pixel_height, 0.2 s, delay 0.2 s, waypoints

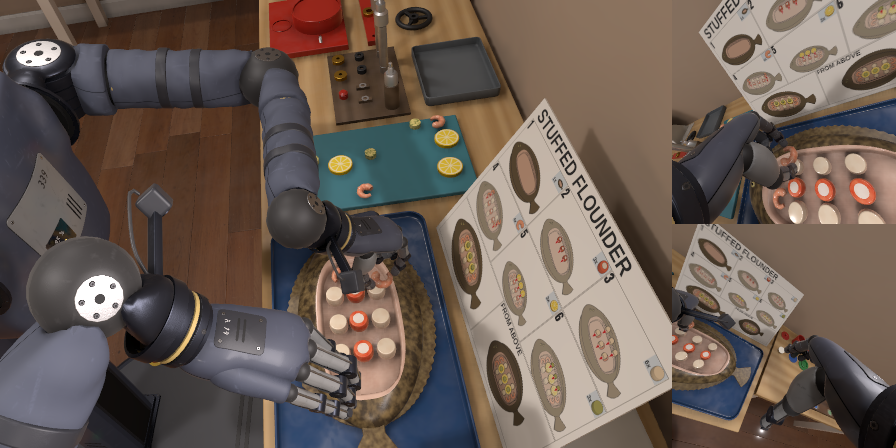R -106 514 226, 0 100 0, 100 0 0, 96, tips 15 -12 123, 21 106 124, 4 106 125, -13 107 122, -28 104 102. L -11 732 476, 0 100 0, -88 0 -48, 17, tips 15 -25 124, 15 -69 125, 6 -45 63, -10 -43 56, -22 -42 51. Base. Camera 824, -9 78 62, 99 11 0

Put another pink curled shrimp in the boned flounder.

R285376310500500500500 L379333085500492499484t501490498i501511498m500501500r500500500l501500500 B500500500
